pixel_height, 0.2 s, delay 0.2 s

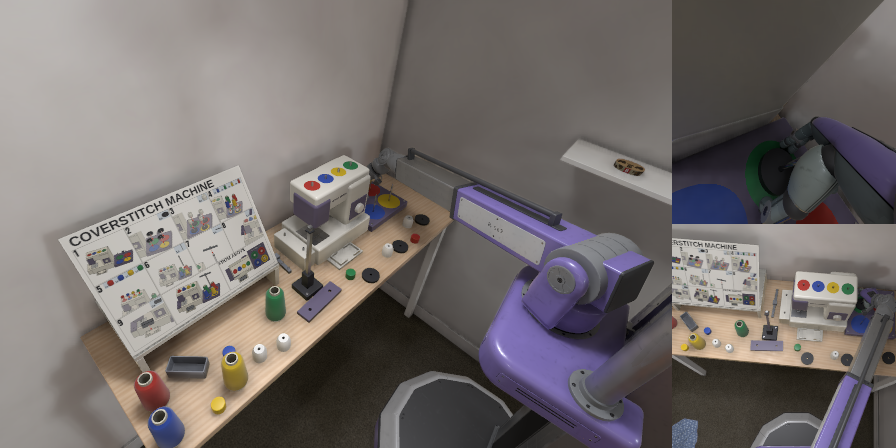R 147 875 1157, 1 100 0, -94 1 33, 71, tips 15 4 122, 24 89 123, 6 91 123, -8 29 70, -17 30 61. Base. Camera 921, 6 66 75, 100 -8 0

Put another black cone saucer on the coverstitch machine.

R354189078500500500503t500499500i500502500m500502500r500503508l500502509 B500500500
